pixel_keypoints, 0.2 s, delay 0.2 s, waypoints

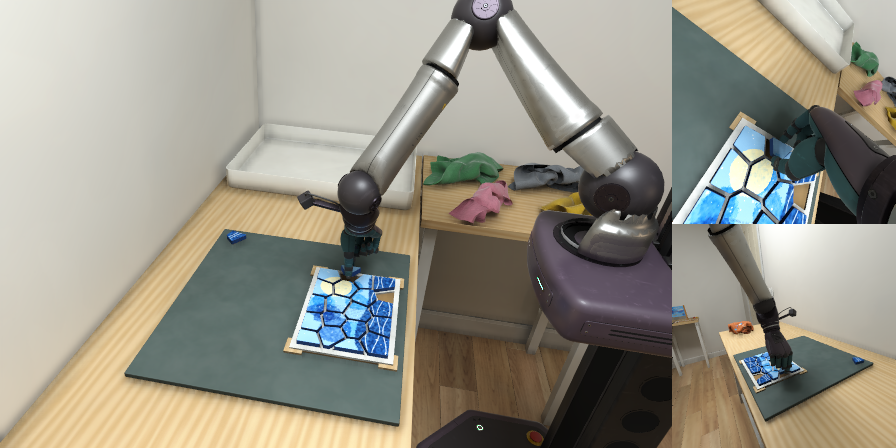R 31 92 1009, -8 92 39, 19 -37 91, 12, tips 15 27 125, 16 64 125, 7 44 68, -10 41 60, -21 40 55. Base. Camera 659, 5 -85 -53

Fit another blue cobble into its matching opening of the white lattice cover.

R519491506512572511513564500t500506499i501494498m500500499r500500500l500500499 B500500500
